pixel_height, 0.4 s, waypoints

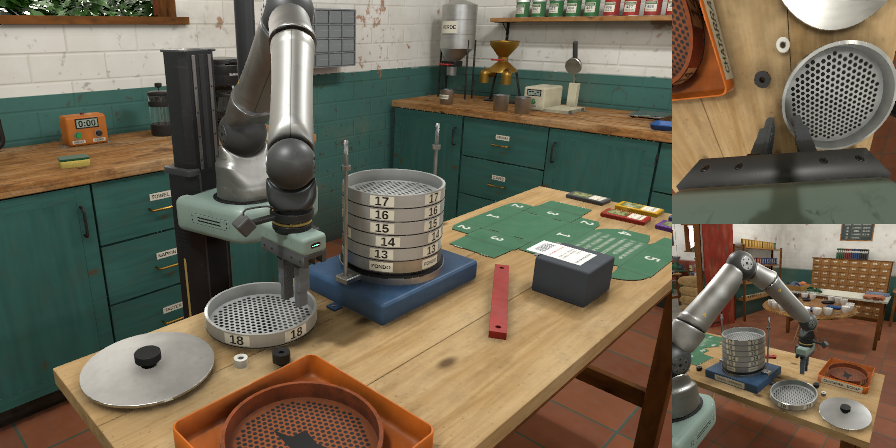R -70 420 828, 0 100 1, -68 -1 73, 26. Base. Camera 512, 0 34 94, 100 0 0

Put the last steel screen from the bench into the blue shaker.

R294305071499500499500 B500499500
